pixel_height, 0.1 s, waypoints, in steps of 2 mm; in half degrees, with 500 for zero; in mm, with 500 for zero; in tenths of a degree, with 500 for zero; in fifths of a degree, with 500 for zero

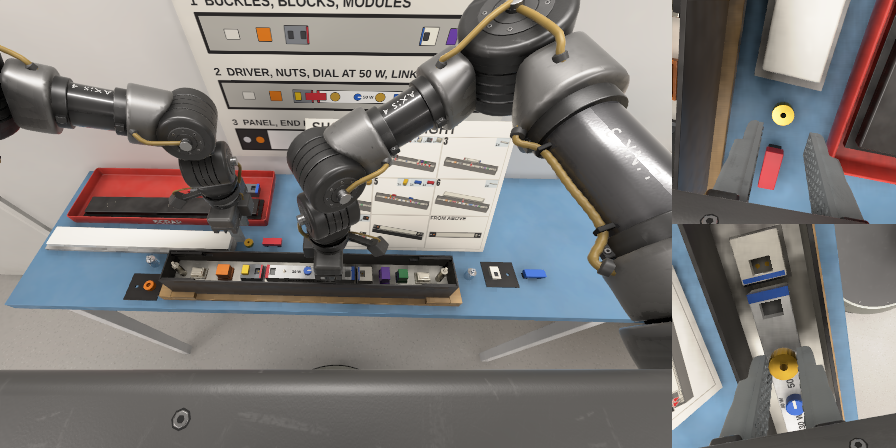R -12 555 249, 0 100 1, -2 0 -100, 21. L -216 572 352, 0 100 0, 3 0 100, 32. Base. Head 0 57. Camera 1491, 0 84 54, 100 0 0

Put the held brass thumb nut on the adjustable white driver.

R329268464499498500491 L240228460500500500500 B501500500 E503499
